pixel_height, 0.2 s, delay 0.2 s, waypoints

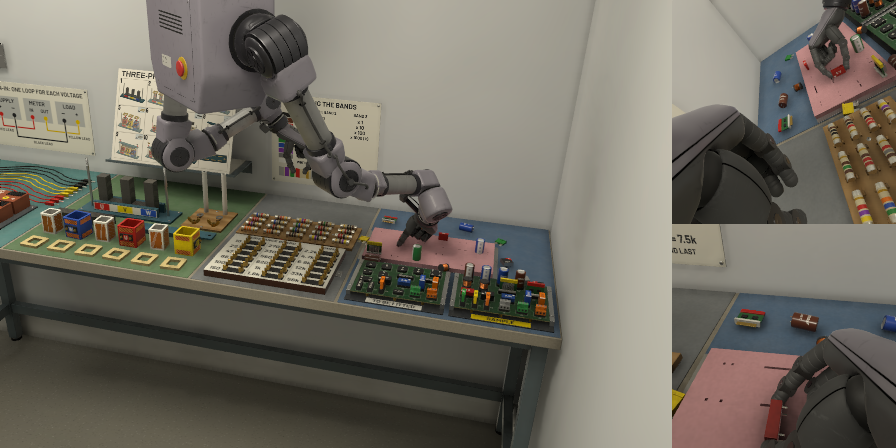R 221 829 1683, -49 86 16, 44 8 89, 15, tips 14 25 124, 22 67 125, 5 44 67, -11 40 59, -27 38 54. L -89 687 1857, 3 100 -1, -100 3 0, 19, tips 15 -30 124, 22 -64 125, 5 -64 125, -11 -40 66, -27 -38 59. Base. Camera 844, 1 42 91, 100 -3 0

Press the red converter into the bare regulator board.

R399225055502502514486t501512497i499489497m500500497r500501499l500501498 L318171159491509470514t500507500i501493500m500493500r500500500l500500500 B500500500
